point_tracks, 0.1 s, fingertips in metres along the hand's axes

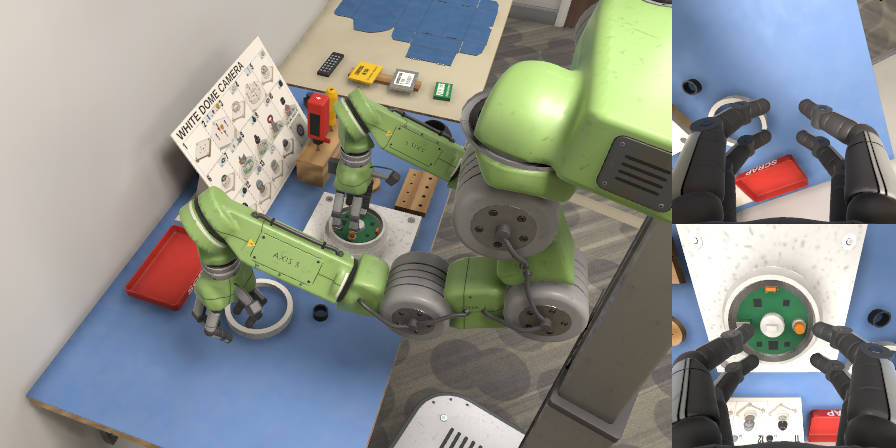R 35 -22 1282, -2 69 72, -30 68 -67, 56, tips 18 -36 147, 18 36 147, -18 36 147, -18 -36 147. L -176 167 1042, -2 69 73, -77 46 -45, 27, tips 19 22 147, 18 -22 146, -18 -21 146, -18 22 147. Base. Camera 1042, 2 -69 -72
0: (353.7, 169.1, 1.196)
1: (356.7, 200.5, 1.307)
2: (346.3, 225.0, 1.257)
3 thumb: (0.018, -0.036, 0.147)
4 index: (0.018, 0.036, 0.147)
5 middle: (-0.018, 0.036, 0.147)
6 ring: (-0.018, -0.036, 0.147)
10: (223.3, 277.1, 0.954)
11: (219.6, 328.4, 1.031)
12: (243.1, 313.6, 1.052)
13 thumb: (0.019, 0.022, 0.147)
14 index: (0.018, -0.022, 0.146)
15 middle: (-0.018, -0.021, 0.146)
16 ring: (-0.018, 0.022, 0.147)
base: (0.000, 0.000, 0.000)

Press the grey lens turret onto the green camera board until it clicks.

0: (355.7, 165.9, 1.202)
1: (362.8, 198.9, 1.311)
2: (343.5, 220.1, 1.265)
3 thumb: (0.018, -0.037, 0.147)
5 middle: (-0.018, 0.037, 0.147)
10: (223.2, 277.1, 0.954)
11: (219.5, 328.4, 1.031)
12: (243.0, 313.6, 1.052)
13 thumb: (0.019, 0.023, 0.146)
16 ring: (-0.018, 0.021, 0.147)
